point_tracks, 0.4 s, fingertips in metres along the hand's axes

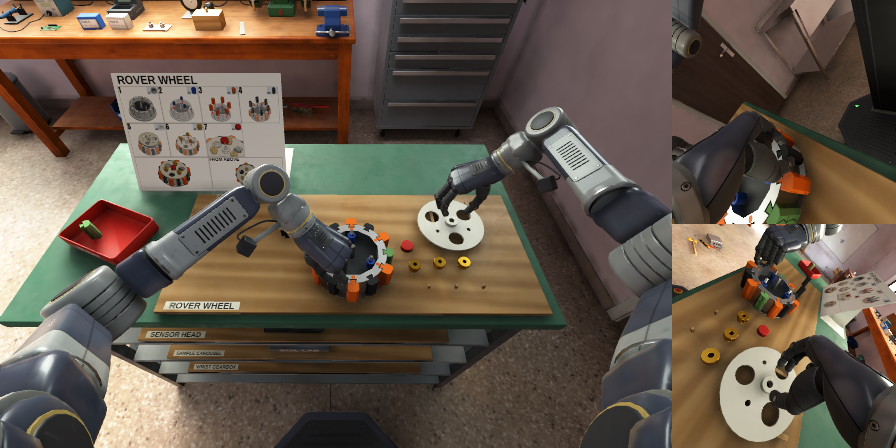R 285 -35 728, -1 61 79, -100 -1 -1, 38, tips 15 20 125, 24 73 125, 6 73 125, -10 40 66, -21 39 59. L -11 115 632, 10 64 76, -85 -35 40, 6, tips 16 -35 124, 15 -68 125, 7 -45 63, -10 -43 56, -22 -42 51. Base. Head 0 52. Camera 637, 0 -61 -79
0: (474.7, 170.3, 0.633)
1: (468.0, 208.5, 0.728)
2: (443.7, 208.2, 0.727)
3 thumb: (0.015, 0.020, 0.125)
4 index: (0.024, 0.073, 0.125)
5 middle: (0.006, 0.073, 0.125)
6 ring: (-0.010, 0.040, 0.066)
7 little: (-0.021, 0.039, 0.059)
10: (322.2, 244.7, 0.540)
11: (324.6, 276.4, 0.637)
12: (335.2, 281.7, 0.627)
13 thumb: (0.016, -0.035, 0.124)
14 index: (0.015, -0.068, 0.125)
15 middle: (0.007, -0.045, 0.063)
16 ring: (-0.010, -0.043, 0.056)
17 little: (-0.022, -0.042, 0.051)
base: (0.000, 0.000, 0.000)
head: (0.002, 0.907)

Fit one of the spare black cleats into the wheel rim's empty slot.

0: (474.4, 170.2, 0.633)
1: (467.9, 208.4, 0.728)
2: (443.6, 208.1, 0.727)
6 ring: (-0.010, 0.041, 0.065)
10: (322.0, 244.5, 0.540)
11: (324.2, 276.1, 0.637)
12: (335.3, 281.6, 0.626)
13 thumb: (0.015, -0.034, 0.124)
14 index: (0.015, -0.070, 0.125)
16 ring: (-0.010, -0.043, 0.055)
head: (0.003, 0.907)
